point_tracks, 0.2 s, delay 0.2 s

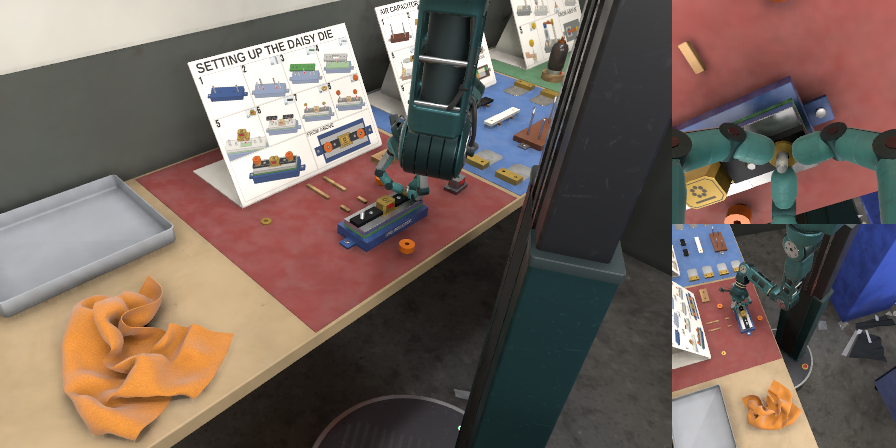R 145 -61 1120, -3 81 59, 98 13 -14, 16, tips 0 -17 136, 14 8 136, -14 8 136. Base. Camera 656, 3 -80 -59
0: (413.0, 140.0, 1.049)
1: (397.5, 191.9, 1.122)
2: (415.2, 194.1, 1.117)
3: (0.000, -0.017, 0.136)
4: (0.014, 0.008, 0.136)
5: (-0.014, 0.008, 0.136)
base: (0.000, 0.000, 0.000)

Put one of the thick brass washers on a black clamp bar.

0: (413.0, 140.1, 1.049)
1: (396.9, 191.9, 1.122)
2: (415.8, 194.3, 1.117)
3: (0.000, -0.018, 0.136)
4: (0.015, 0.008, 0.136)
5: (-0.016, 0.009, 0.136)
